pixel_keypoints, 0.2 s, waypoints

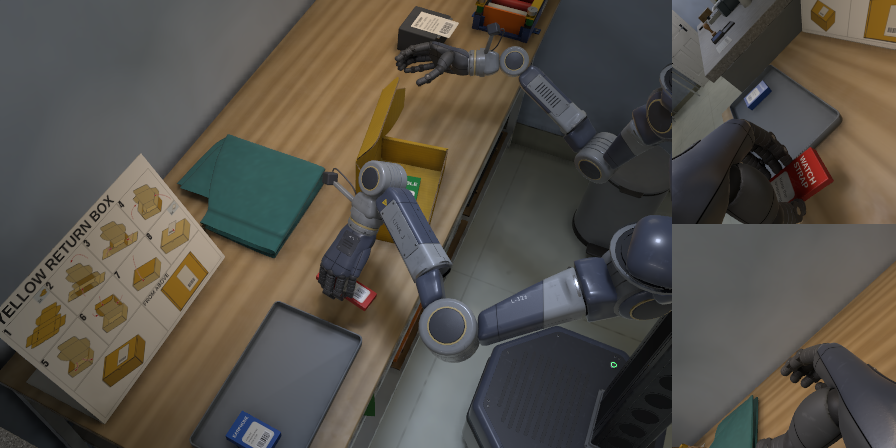R 175 -360 1557, -86 49 -13, -47 -69 54, 75, tips 15 2 125, 21 92 126, 4 91 125, -12 92 122, -27 90 109. L 5 111 1317, 0 61 79, 61 -63 48, 37, tips 16 -17 124, 21 -69 126, 4 -69 125, -13 -66 121, -28 -63 109. Base. Camera 2008, -1 -61 -79

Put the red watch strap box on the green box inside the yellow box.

R616235500585288499562252501t500500500i500500500m500499500r500500500l499503499 L515512510522557505507575513t501484497i500511497m500506498r500501500l500500500 B500500500
